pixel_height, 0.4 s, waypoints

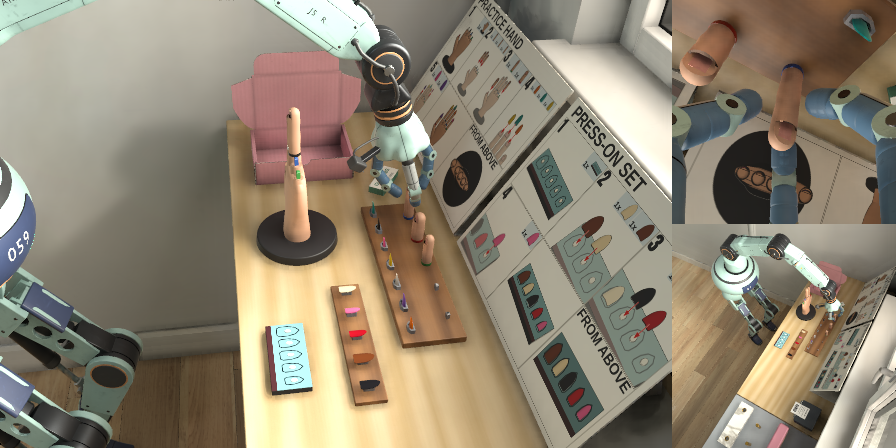R 139 678 943, 26 96 4, -16 0 99, 33, tips 0 -24 146, 21 12 146, -21 12 146. Camera 747, 1 62 78, 100 -2 0

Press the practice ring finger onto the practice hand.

R410189069500500499492t500504500i496498500m503498500
